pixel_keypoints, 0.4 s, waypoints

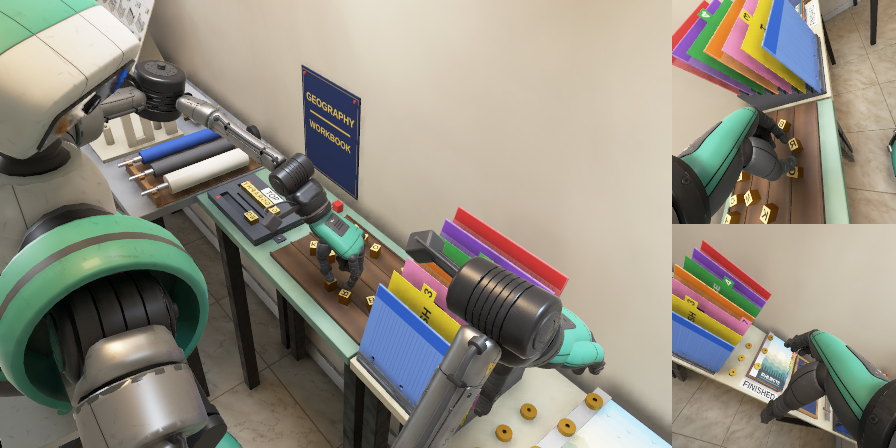R 198 162 574, 0 77 64, 82 -37 44, 96, tips 15 -12 123, 21 106 124, 4 106 125, -13 107 122, -28 104 102. L 7 104 1008, -2 77 64, -90 -30 33, 11, tips 15 -28 124, 15 -65 126, 6 -43 74, -10 -40 66, -22 -39 59. Base. Camera 1585, 0 -77 -64

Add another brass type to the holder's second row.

R711611500 L508519498498585500516596497t500500500i500500500m500500499r500500500l500500500 B500500500
